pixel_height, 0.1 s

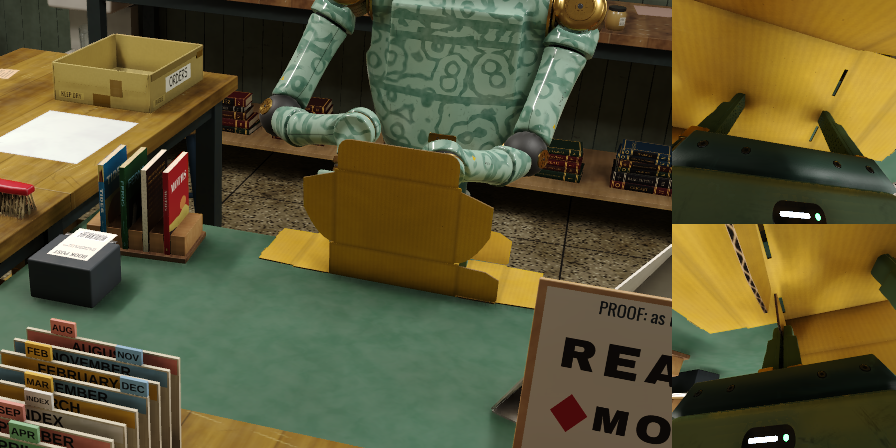R 44 780 1662, -14 87 -47, 96 1 -27, 2. L 226 824 1641, 0 100 -1, 96 0 -28, 103. Base. Camera 839, 2 41 91, 100 -5 0

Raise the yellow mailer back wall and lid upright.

R336240049490500503501 L431274000500496500501 B500500500
